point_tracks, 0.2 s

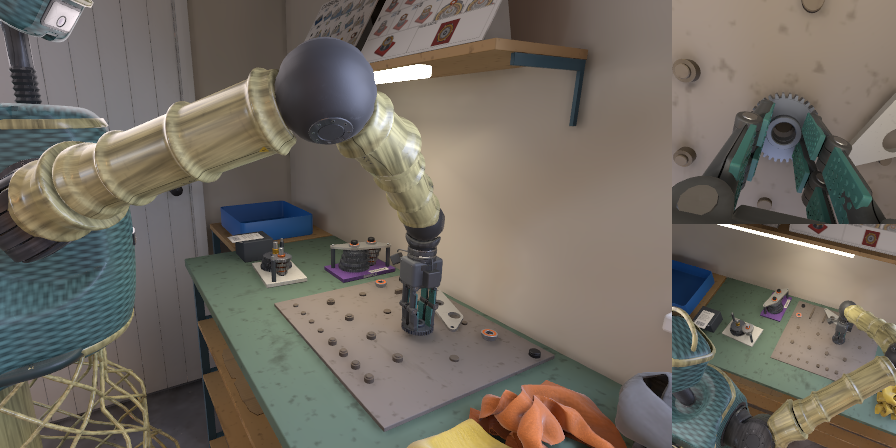R 190 215 938, 0 96 27, 91 -10 39, 31. Base. Camera 499, 0 -97 -26
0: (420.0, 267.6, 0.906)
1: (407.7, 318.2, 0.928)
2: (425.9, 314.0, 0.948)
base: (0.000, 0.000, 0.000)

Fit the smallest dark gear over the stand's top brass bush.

0: (414.6, 252.5, 0.910)
1: (404.2, 302.9, 0.934)
2: (419.0, 299.8, 0.950)
